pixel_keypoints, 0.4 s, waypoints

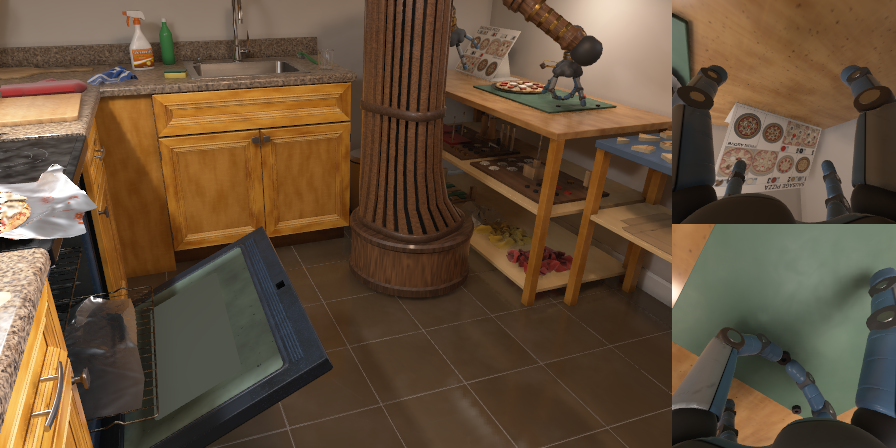R 1038 -570 2426, 0 90 43, 96 -12 26, 14, tips 0 -17 163, 137 0 165, 0 17 163, -138 0 164. L 667 -925 2900, 36 53 77, -91 38 16, 195, tips 0 110 179, 110 0 179, 0 -110 179, -110 0 179. Base. Camera 1353, 0 -90 -43

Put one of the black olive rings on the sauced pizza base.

R720254516714294517718293515t500501499i500500500m500498498r500500500 L616221500601260500638235500 B500500500
